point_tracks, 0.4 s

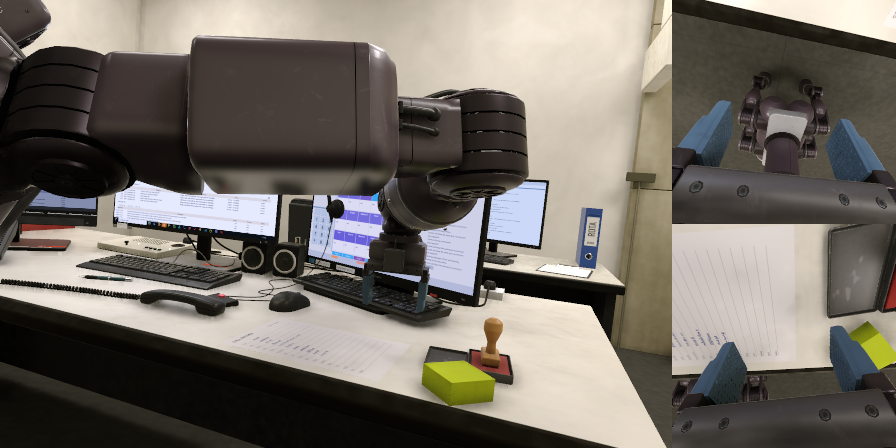R 103 133 850, -7 99 7, 96 9 -27, 84. L -410 -78 825, -8 99 7, 92 10 -38, 94. Camera 294, 8 -99 -8
0: (398.7, 230.9, 0.842)
1: (364.5, 294.5, 0.864)
2: (422.6, 302.2, 0.837)
10: (99.0, 106.7, 0.816)
11: (120.8, 179.9, 0.803)
12: (72.2, 175.3, 0.846)

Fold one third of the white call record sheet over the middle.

0: (356.9, 245.2, 0.855)
1: (324.7, 306.8, 0.881)
2: (378.9, 316.4, 0.844)
10: (98.7, 106.3, 0.815)
11: (120.6, 179.5, 0.802)
12: (71.9, 175.0, 0.846)
